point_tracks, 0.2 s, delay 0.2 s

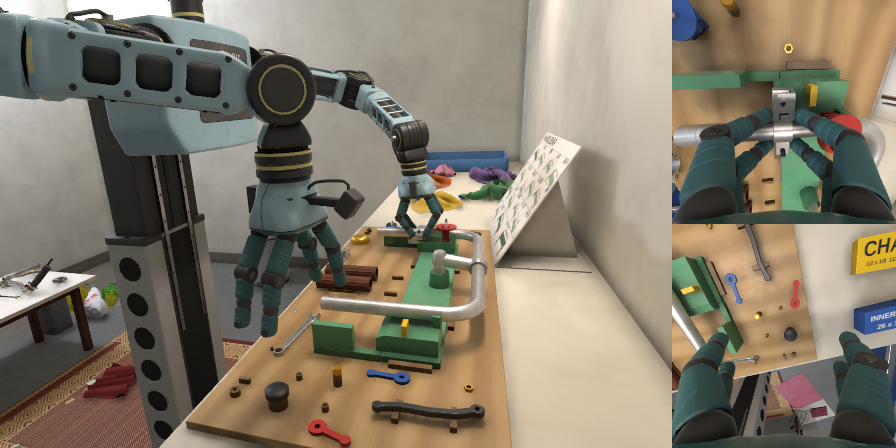R -46 80 475, 5 96 27, -54 25 -80, 112, tips 19 -66 131, 19 66 131, -19 66 131, -19 -66 131. L 204 12 999, 16 96 22, 93 -7 -36, 21, tips 18 18 130, 19 -19 130, -19 -19 130, -19 15 130. Base. Camera 364, -6 -96 -26
0: (285.5, 189.7, 0.443)
1: (326.5, 273.0, 0.528)
2: (254.2, 318.4, 0.423)
3: (0.019, -0.066, 0.131)
4: (0.019, 0.066, 0.131)
5: (-0.019, 0.066, 0.131)
6: (-0.019, -0.066, 0.131)
10: (414.3, 178.6, 0.973)
11: (429.0, 227.4, 0.991)
12: (411.7, 228.6, 1.006)
13: (0.018, 0.018, 0.130)
14: (0.019, -0.019, 0.130)
15: (-0.019, -0.019, 0.130)
16: (-0.019, 0.015, 0.130)
base: (0.000, 0.000, 0.000)

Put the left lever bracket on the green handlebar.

0: (285.2, 189.3, 0.443)
1: (326.3, 272.7, 0.528)
2: (253.9, 318.0, 0.423)
10: (393.0, 182.7, 0.989)
11: (427.5, 220.8, 0.987)
12: (413.0, 229.0, 1.004)
14: (0.019, -0.018, 0.130)
16: (-0.019, 0.014, 0.130)
